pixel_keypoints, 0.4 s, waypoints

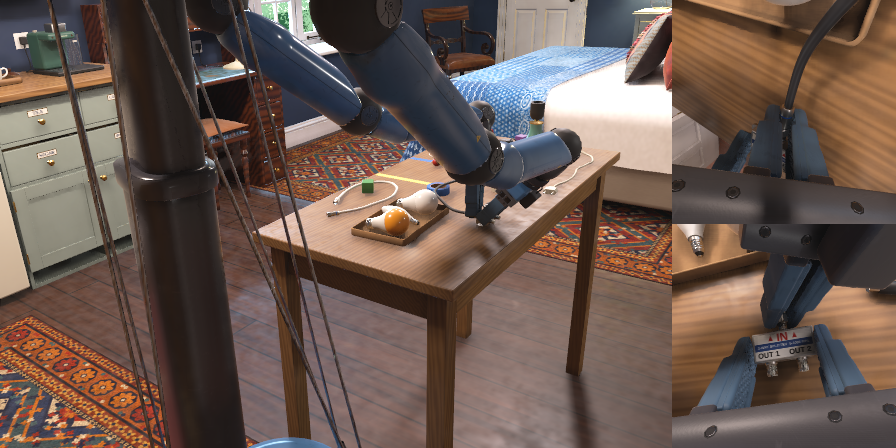R 342 -24 1405, -48 58 66, 61 -32 73, 54. L 312 -27 1433, -8 99 -13, 56 15 82, 11. Base. Camera 559, -5 -92 -38

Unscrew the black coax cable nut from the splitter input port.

R688432499645489502659476497 L637404499639484505631479496 B500500500
